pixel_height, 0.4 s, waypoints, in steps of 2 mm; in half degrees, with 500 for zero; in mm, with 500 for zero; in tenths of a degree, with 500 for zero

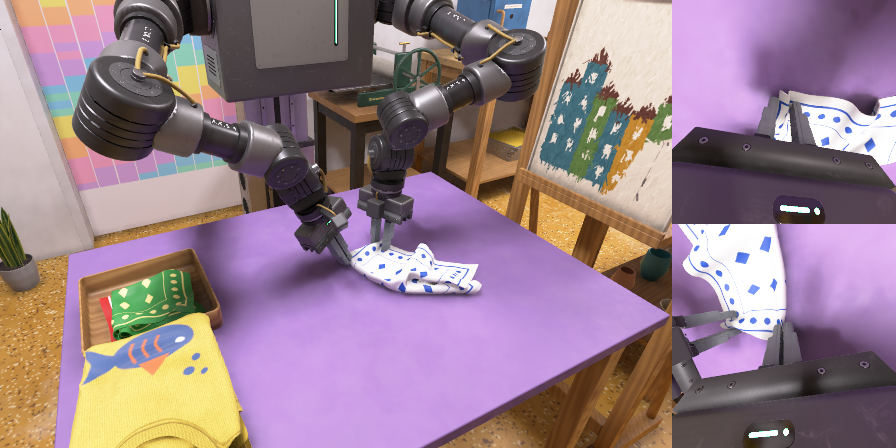R 16 510 708, 43 90 11, -57 36 -74, 2. L 98 520 774, -5 100 -6, 76 0 -66, 19. Base. Camera 1335, 0 52 85, 100 0 0

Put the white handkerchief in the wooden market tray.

R343256412500500500498 L381243406501500500489
